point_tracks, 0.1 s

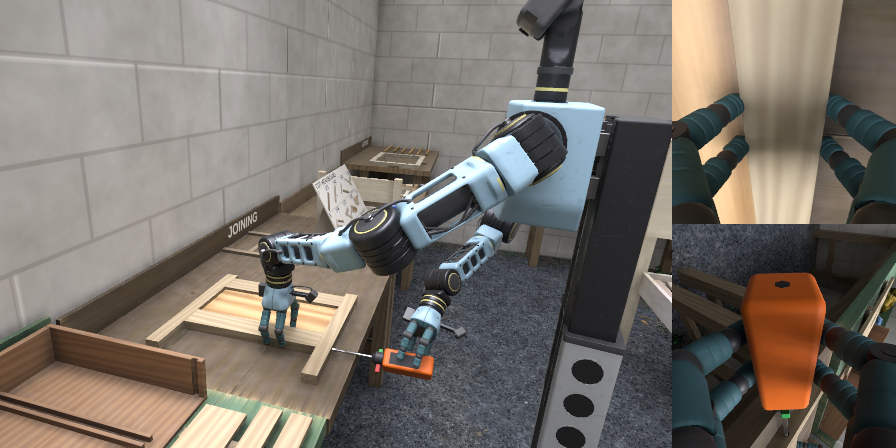R 161 307 969, -46 74 -49, -12 -60 -79, 34, tips 19 -26 131, 19 25 131, -19 25 130, -19 -25 131. L -133 256 1047, -3 93 38, -27 36 -90, 52, tips 19 34 130, 19 -35 131, -19 -35 131, -19 34 131. Base. Camera 1376, 4 -95 -31
0: (427.2, 316.1, 1.028)
1: (407.8, 366.3, 0.991)
2: (407.9, 357.7, 0.948)
3: (0.019, -0.026, 0.131)
4: (0.019, 0.025, 0.131)
5: (-0.019, 0.025, 0.130)
6: (-0.019, -0.025, 0.131)
10: (278.2, 286.7, 1.002)
11: (273.2, 339.6, 1.015)
12: (284.8, 322.1, 1.079)
13: (0.019, 0.034, 0.130)
14: (0.019, -0.035, 0.131)
15: (-0.019, -0.035, 0.131)
16: (-0.019, 0.034, 0.131)
base: (0.000, 0.000, 0.000)

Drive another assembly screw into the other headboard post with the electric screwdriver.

0: (425.4, 315.4, 1.030)
1: (405.8, 364.1, 0.985)
2: (406.0, 357.5, 0.954)
3: (0.019, 0.013, 0.111)
4: (0.018, -0.029, 0.083)
5: (-0.020, -0.028, 0.083)
6: (-0.019, 0.029, 0.086)
10: (279.5, 287.0, 1.003)
11: (275.8, 338.2, 1.021)
12: (285.0, 324.4, 1.073)
13: (0.019, -0.008, 0.111)
14: (0.019, 0.024, 0.095)
15: (-0.019, 0.024, 0.093)
16: (-0.019, -0.025, 0.093)
